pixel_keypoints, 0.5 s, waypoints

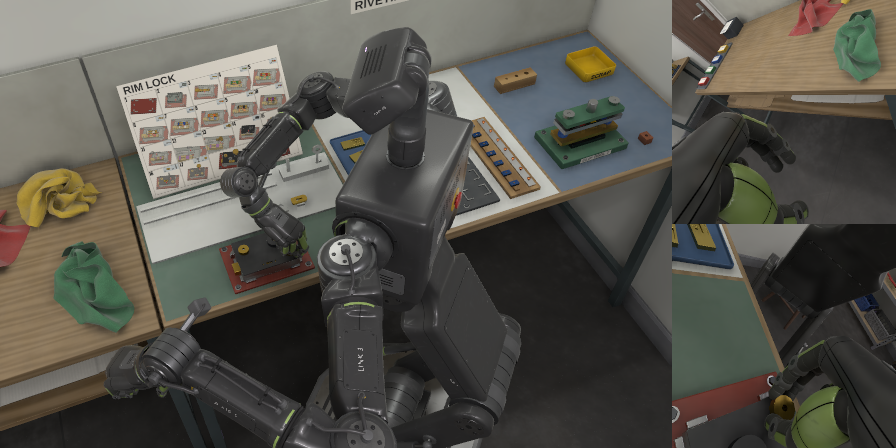R -107 56 1657, 3 64 77, 90 32 -30, 15, tips 15 31 124, 23 58 125, 7 64 126, -10 40 61, -21 40 55. L -319 272 1180, 2 64 77, 92 29 -27, 36, tips 15 -21 125, 24 -72 126, 6 -72 126, -10 -40 66, -22 -39 60. Base. Camera 2169, -2 -65 -76

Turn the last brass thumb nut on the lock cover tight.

R451485500455529500455538499t501517494i498490496m499486494r500500497l500500497 L294685500327748499297729501i500500500m500500500r500500500l500500500 B500500500
